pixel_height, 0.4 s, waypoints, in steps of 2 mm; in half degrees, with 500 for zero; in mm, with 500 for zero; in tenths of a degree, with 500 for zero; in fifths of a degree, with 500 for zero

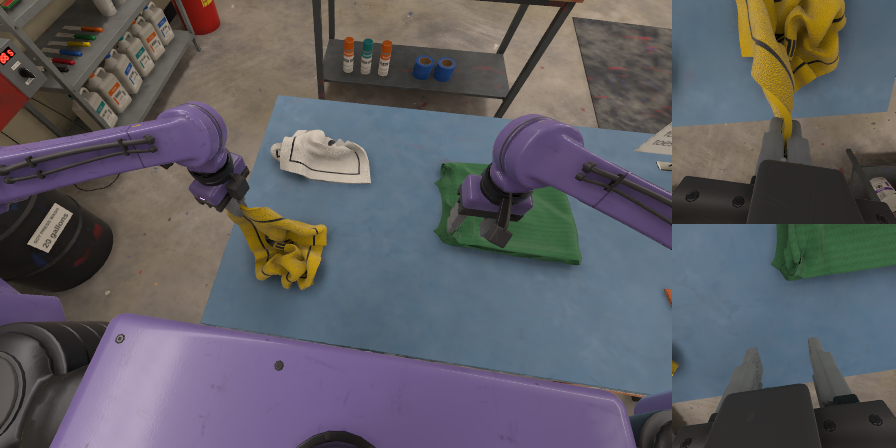R 250 496 250, 0 100 0, 99 0 -15, 50. L -202 522 304, 0 100 0, -41 1 -91, 7. Base. Head 9 63. Camera 1536, 0 89 45, 100 0 0

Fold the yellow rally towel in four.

R468225520500500500500 L239182549499498500499 B500500499 E500499
